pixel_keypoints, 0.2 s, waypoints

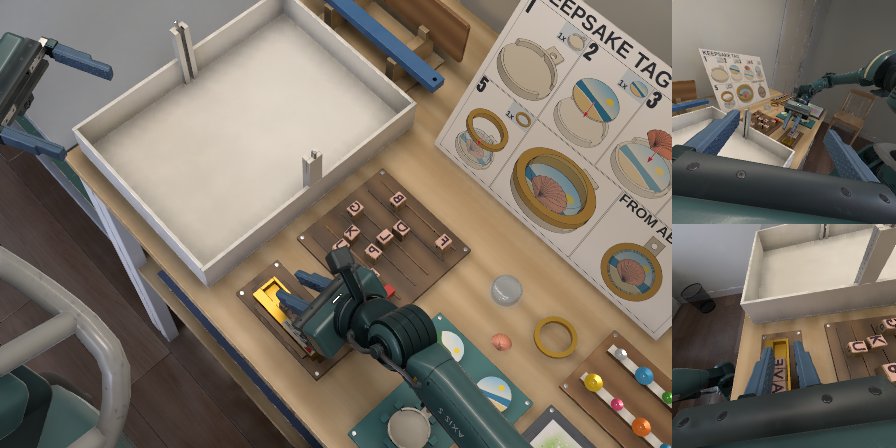R -53 84 1110, -61 -20 76, 66 -67 35, 26. L -305 -136 1010, 94 35 -7, -34 84 -42, 110. Base. Camera 1092, 2 -45 -89

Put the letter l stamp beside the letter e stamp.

R539583510466599504483552508 L154278500 B500500500
